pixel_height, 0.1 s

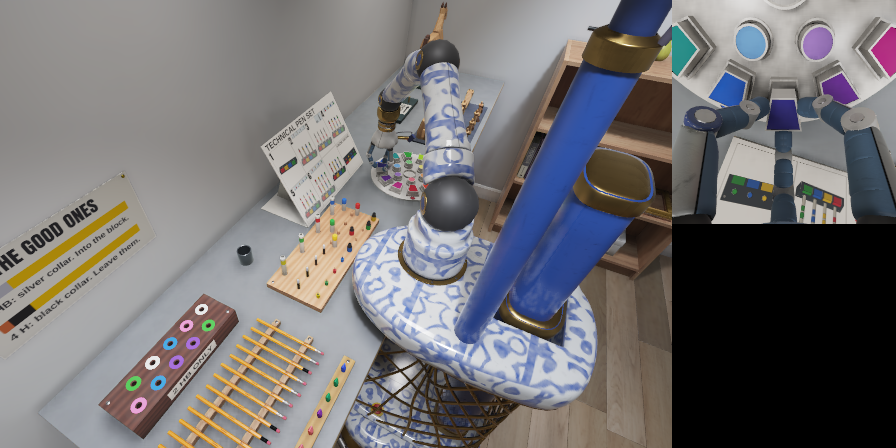R 178 771 1088, 0 100 0, -55 0 -84, 27, tips 0 -23 146, 19 11 146, -18 10 146. Base. Camera 822, 1 70 71, 100 -2 0

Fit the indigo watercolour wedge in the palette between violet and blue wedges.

R381164049500500500485t500506498i494494497m506496498 B500500500
